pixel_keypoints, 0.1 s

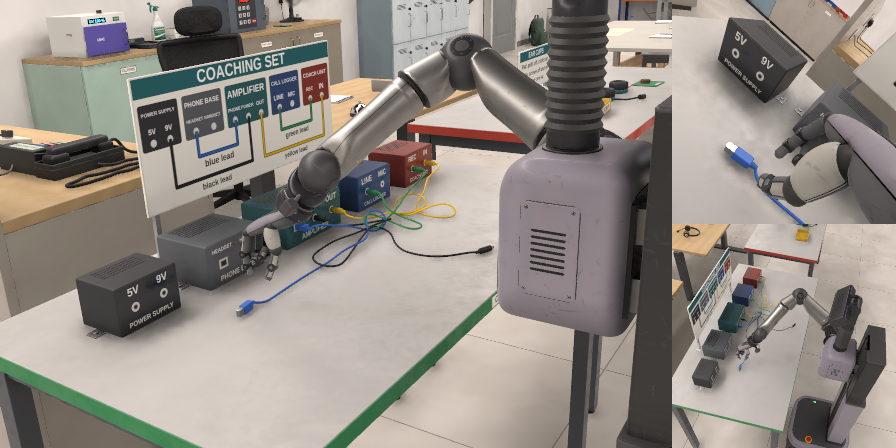R -128 81 1237, -6 99 11, -88 -11 46, 12, tips 13 21 104, 13 56 105, 5 37 63, -8 34 56. Base. Camera 546, -6 -94 -34

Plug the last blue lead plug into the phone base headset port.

R424464503429572503411567504t500500500i500500500m500500500r500500500 B500500500
